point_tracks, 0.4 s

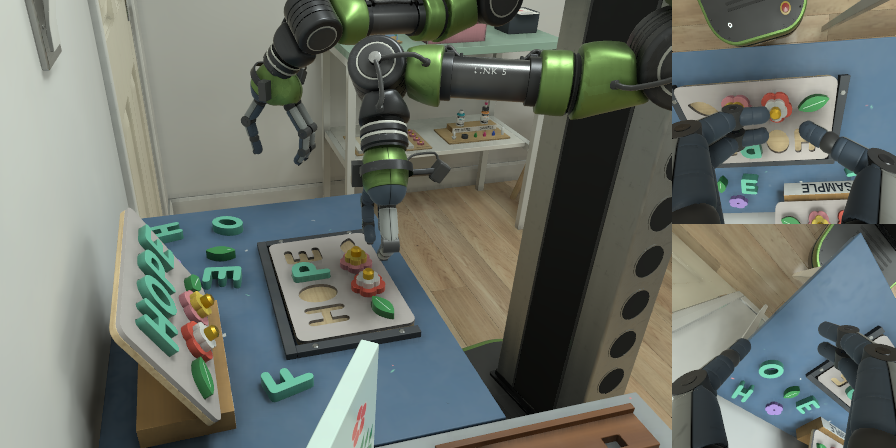R -100 -130 1029, 0 87 50, 91 21 -36, 70, tips 0 -44 146, 12 43 147, -12 43 146. L 61 36 797, 0 86 50, 9 50 -86, 27, tips 0 23 129, 12 -21 131, -12 -21 131. Base. Camera 1268, 0 -87 -50
0: (274.9, 81.5, 0.969)
1: (256.1, 144.8, 1.045)
2: (301.0, 153.2, 1.013)
3: (0.000, -0.044, 0.146)
4: (0.012, 0.043, 0.147)
5: (-0.012, 0.043, 0.146)
10: (383.6, 169.4, 0.736)
11: (382.4, 259.2, 0.776)
12: (376.9, 240.5, 0.817)
13: (0.000, 0.023, 0.129)
14: (0.012, -0.021, 0.131)
15: (-0.012, -0.021, 0.131)
base: (0.000, 0.000, 0.000)

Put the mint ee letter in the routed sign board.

0: (251.1, 116.6, 0.889)
1: (232.6, 182.5, 0.965)
2: (280.8, 192.7, 0.933)
10: (432.5, 189.2, 0.642)
11: (428.7, 290.6, 0.681)
12: (419.4, 267.8, 0.722)
14: (0.012, -0.022, 0.131)
